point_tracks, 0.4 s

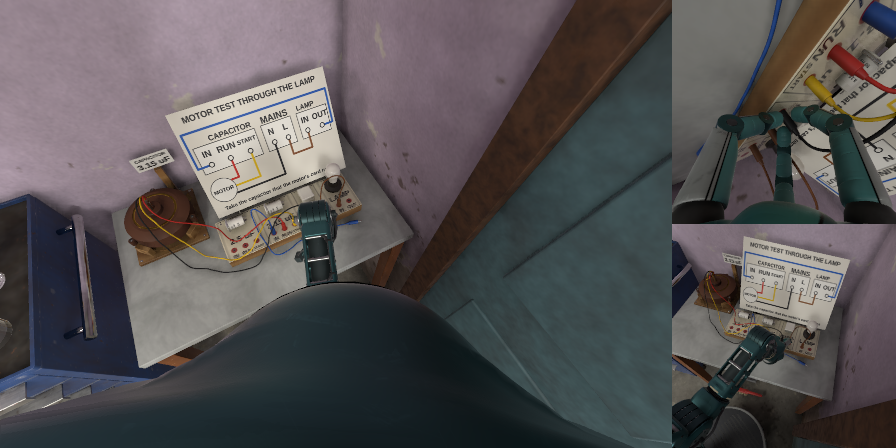R -68 -21 891, -22 -28 93, -39 -85 -35, 14, tips 0 -10 149, 16 9 153, -15 9 152. Camera 818, 0 -49 -87
0: (318.7, 228.0, 0.779)
1: (314.1, 220.7, 0.897)
2: (309.3, 210.6, 0.885)
3: (0.000, -0.010, 0.149)
4: (0.016, 0.009, 0.153)
5: (-0.015, 0.009, 0.152)

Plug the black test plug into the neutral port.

0: (321.0, 229.1, 0.736)
1: (317.0, 223.6, 0.857)
2: (309.9, 208.9, 0.840)
3: (0.000, -0.029, 0.156)
4: (0.016, 0.009, 0.152)
5: (-0.018, 0.010, 0.153)
